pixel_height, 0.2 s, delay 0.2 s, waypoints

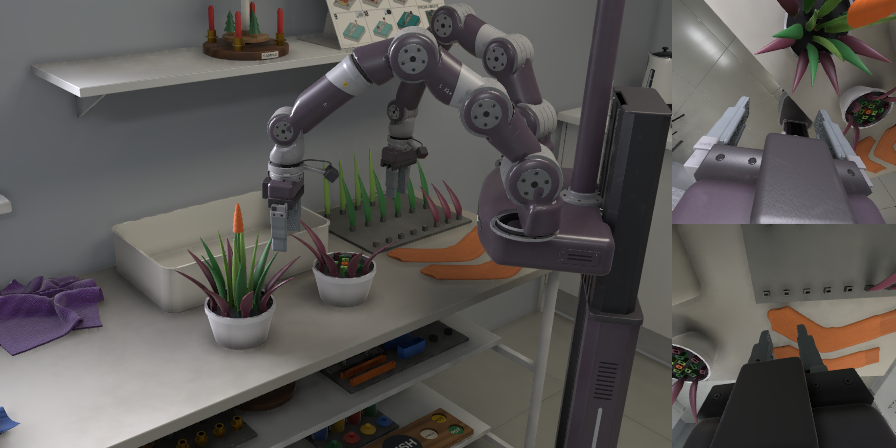R 182 747 2021, -1 100 -1, 69 1 73, 37. L -84 638 1459, 0 100 0, 20 0 98, 94. Base. Camera 922, 1 39 92, 100 -2 0

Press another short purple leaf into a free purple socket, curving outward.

R422179175501510499500 L285234284500500500500 B501500500
